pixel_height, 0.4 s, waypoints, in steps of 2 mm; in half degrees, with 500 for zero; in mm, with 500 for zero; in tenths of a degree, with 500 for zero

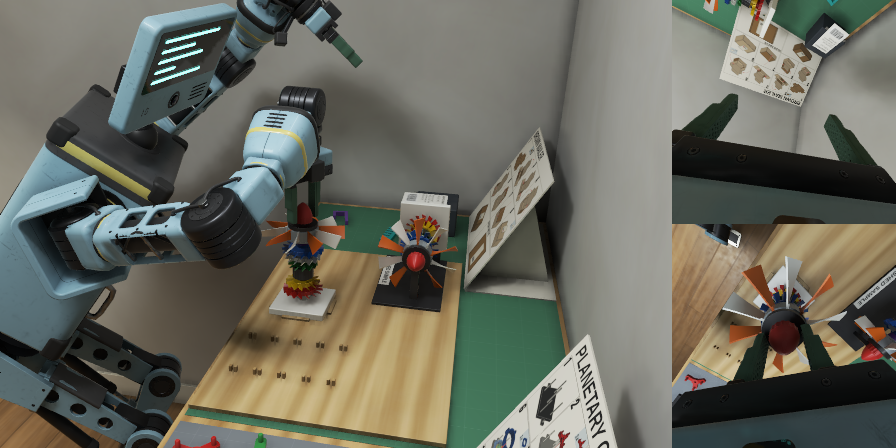R -56 493 1204, 0 100 0, 73 0 68, 43. L 37 236 1465, 70 71 8, -11 0 99, 110. Base. Camera 1503, 1 39 92, 100 -2 0

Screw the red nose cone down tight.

R302212505500400500500 L350054634 B500500500
